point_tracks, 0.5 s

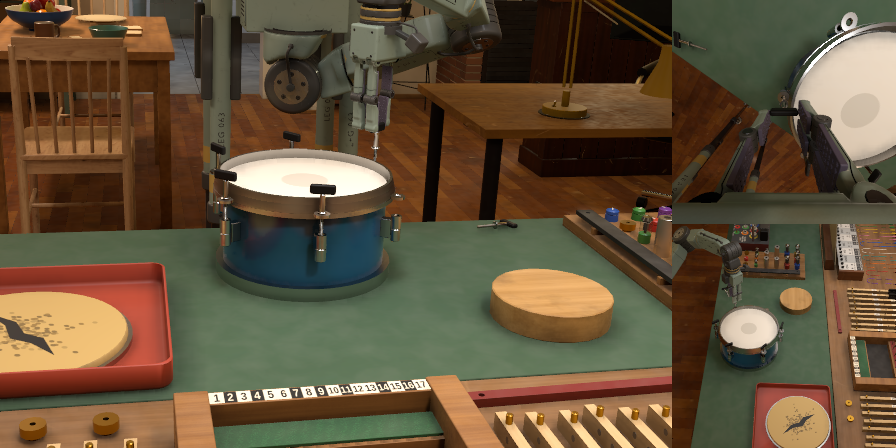R 62 -172 1494, -4 94 33, -63 23 -74, 35. Base. Camera 554, 4 -94 -33
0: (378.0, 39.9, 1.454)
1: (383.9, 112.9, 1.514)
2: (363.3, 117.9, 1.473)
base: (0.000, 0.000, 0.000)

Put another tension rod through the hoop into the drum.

0: (377.7, 58.1, 1.464)
1: (383.1, 130.1, 1.523)
2: (363.6, 135.3, 1.484)
